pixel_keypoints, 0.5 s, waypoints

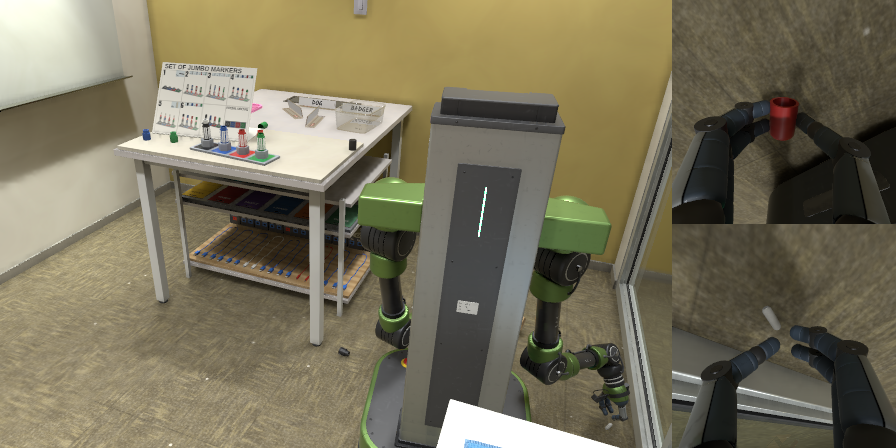R 948 655 1826, 16 83 53, -30 -47 83, 11, tips 0 -13 142, 12 15 144, -12 15 144. L 442 505 1991, -2 89 45, 52 39 -76, 25, tips 0 20 145, 12 -22 146, -12 -21 146. Base. Camera 1437, 2 -89 -45

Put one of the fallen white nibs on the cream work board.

R782747498779793491765780496t500489504i500508502m500508502 L620661500619702503613696497t500490497i500508498m500508498 B500500500
